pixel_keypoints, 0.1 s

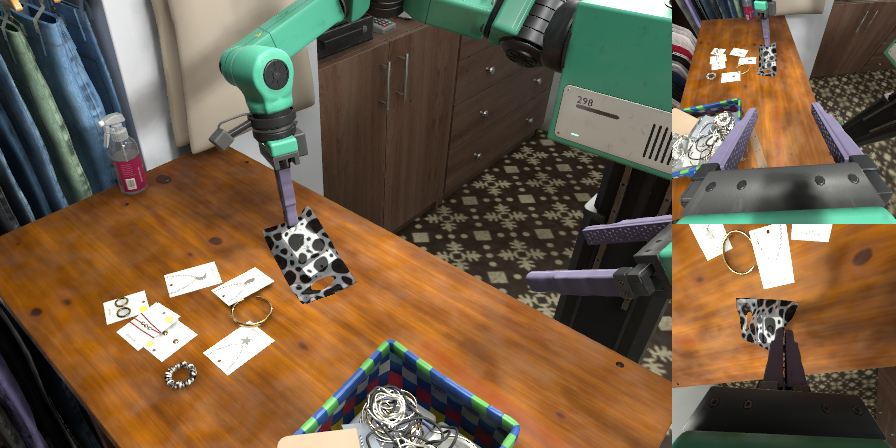R -72 -13 886, 12 87 48, -38 -41 83, 2. L 225 32 539, -43 10 90, 78 -47 43, 80. Camera 602, -2 -80 -60

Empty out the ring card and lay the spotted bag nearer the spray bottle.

R439373479455484483452478479 L854537501761511500700587500
